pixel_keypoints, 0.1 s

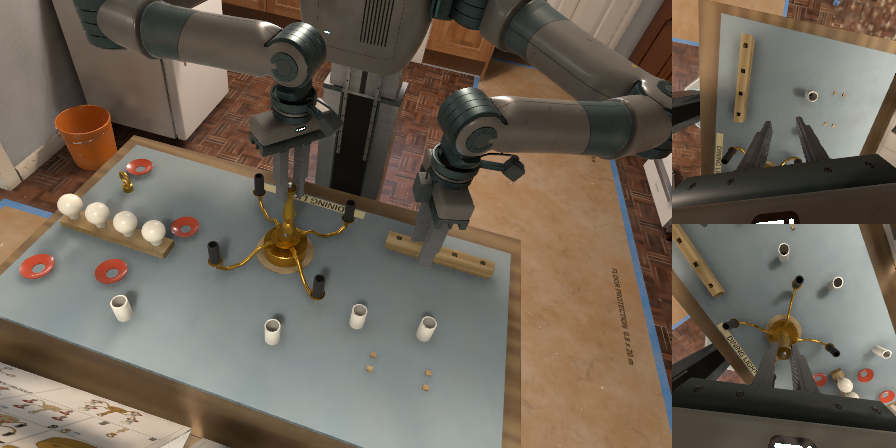R -83 -58 815, -10 67 73, -82 35 -44, 23. L 149 41 785, -11 67 73, 5 74 -67, 44. Base. Camera 757, 10 -67 -73

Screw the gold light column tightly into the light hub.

R454368507457447500447452513 L604460500 B500500500
